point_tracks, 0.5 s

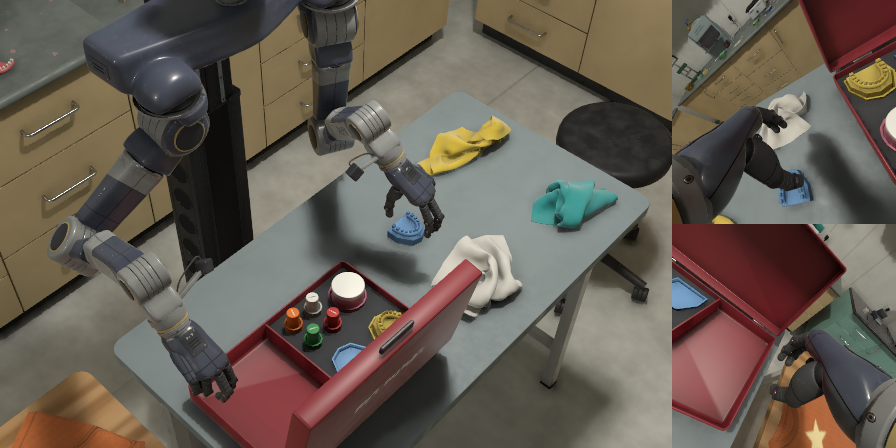R -214 273 1613, 0 67 74, 74 49 -45, 38, tips 15 20 124, 24 74 125, 6 73 125, -10 40 66, -22 39 60. L 153 -6 1924, 0 67 74, -85 -39 35, 79, tips 15 0 124, 24 -93 125, 6 -93 125, -10 -40 66, -21 -39 60. Base. Camera 2353, 0 -67 -74
0: (204.0, 341.1, 1.523)
1: (200.1, 371.3, 1.626)
2: (223.1, 390.5, 1.600)
3: (0.015, 0.020, 0.124)
4: (0.024, 0.074, 0.125)
5: (0.006, 0.073, 0.125)
6: (-0.010, 0.040, 0.066)
7: (-0.022, 0.039, 0.060)
10: (412.6, 178.9, 1.835)
11: (388.2, 211.0, 1.941)
12: (430.2, 229.4, 1.907)
13: (0.015, 0.000, 0.124)
14: (0.024, -0.093, 0.125)
15: (0.006, -0.093, 0.125)
16: (-0.010, -0.040, 0.066)
17: (-0.021, -0.039, 0.060)
base: (0.000, 0.000, 0.000)

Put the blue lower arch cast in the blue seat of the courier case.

0: (204.0, 341.0, 1.524)
1: (200.1, 371.3, 1.626)
2: (223.2, 390.5, 1.599)
10: (413.9, 171.5, 1.854)
11: (386.1, 208.3, 1.951)
12: (434.2, 216.4, 1.936)
13: (0.015, 0.001, 0.124)
14: (0.024, -0.094, 0.125)
15: (0.006, -0.095, 0.125)
